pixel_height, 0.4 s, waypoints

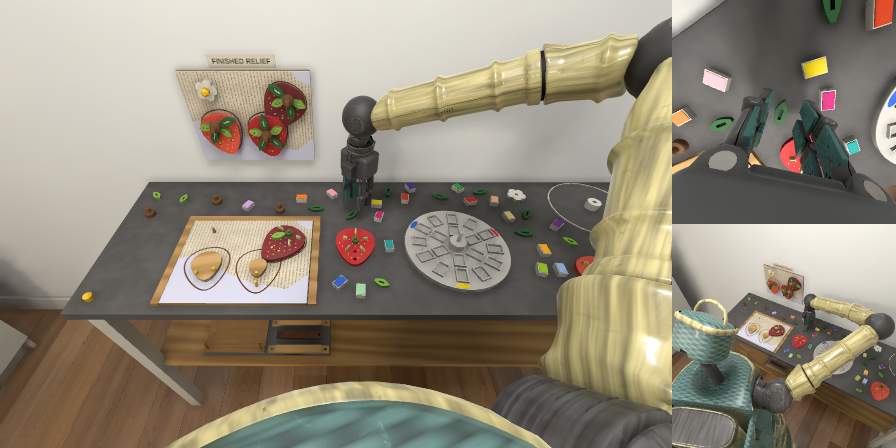R 57 553 634, 0 100 0, 73 0 -68, 37. Base. Head -22 46. Camera 610, 0 72 69, 100 0 0

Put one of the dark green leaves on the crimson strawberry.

R356207018500501500500 B500500500 E500500
